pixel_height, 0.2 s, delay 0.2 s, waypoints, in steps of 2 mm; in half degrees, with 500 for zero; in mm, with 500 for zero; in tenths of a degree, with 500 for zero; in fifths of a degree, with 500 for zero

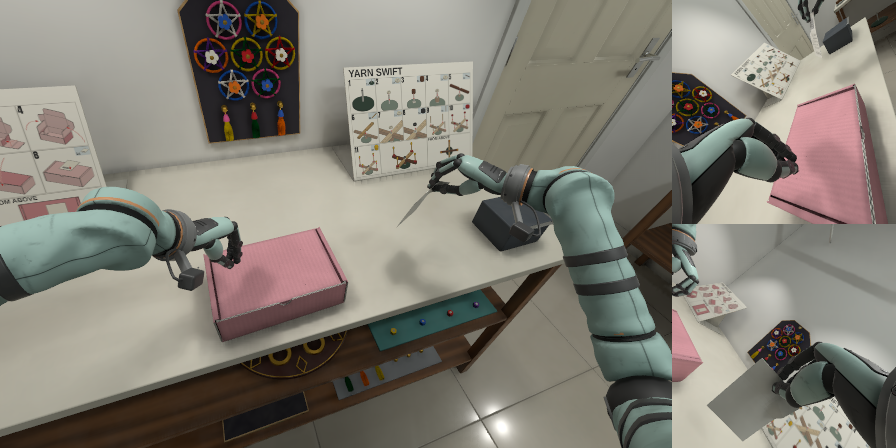R 207 336 462, -50 77 39, -61 -64 48, 0, tips 14 39 102, 18 45 104, 1 44 104. L -145 413 333, 11 99 8, -41 12 -91, 0, tips 13 -34 105, 18 -45 106, 3 -44 106. Base. Head -22 34. Camera 1320, 5 69 72, 100 -7 0

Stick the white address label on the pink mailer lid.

R383191492500510500500t501523486i498477486m504488492 L222249453491530514501t503474488i498519492m501511495 E500500
